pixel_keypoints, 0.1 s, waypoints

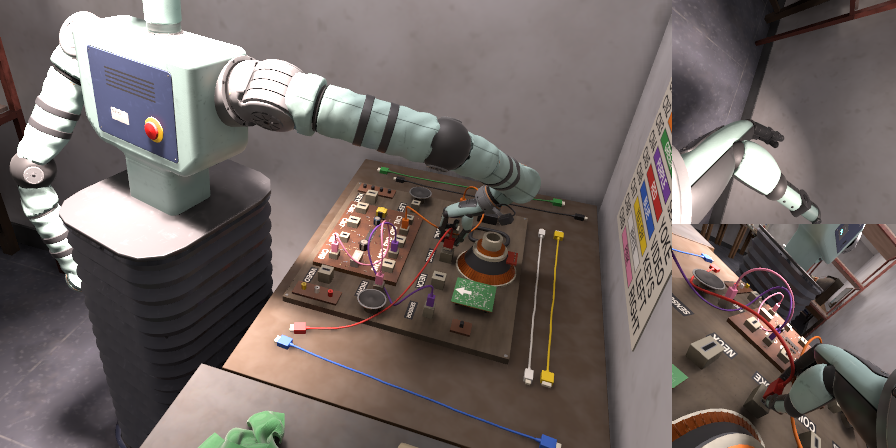R 260 35 1280, -15 83 53, -93 -31 21, 9, tips 12 24 105, 13 54 106, 6 38 54. L -564 19 1528, 54 -71 46, 38 -28 -88, 81, tips 13 10 103, 18 -89 104, 3 -90 105. Base. Camera 1613, 4 -82 -56

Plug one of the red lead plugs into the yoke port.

R625458503616526503607523502t501510498i501489497m500500499 L262557500t500500500i500500500m500500500 B499499500
